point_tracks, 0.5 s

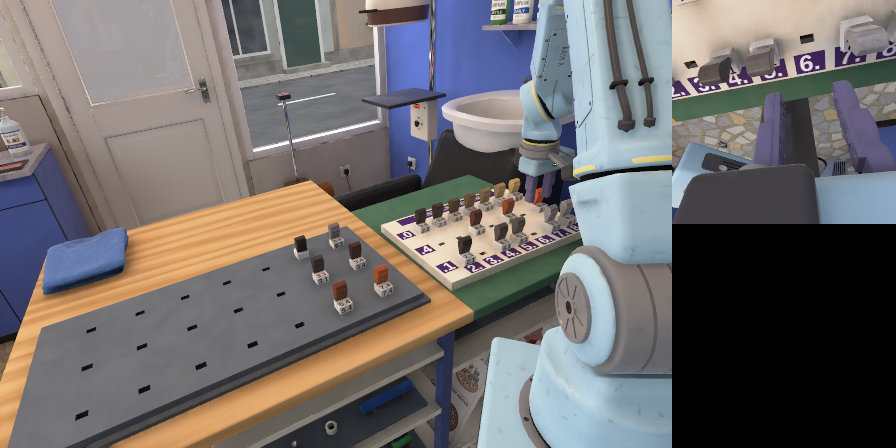R 401 -58 798, 10 87 48, 91 -28 31, 34. Base. Camera 495, -10 -87 -48
0: (540.0, 137.4, 0.740)
1: (521.1, 198.1, 0.790)
2: (541.0, 191.4, 0.807)
base: (0.000, 0.000, 0.000)

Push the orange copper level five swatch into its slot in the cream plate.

0: (480.5, 153.4, 0.694)
1: (464.3, 216.9, 0.743)
2: (486.4, 209.3, 0.760)
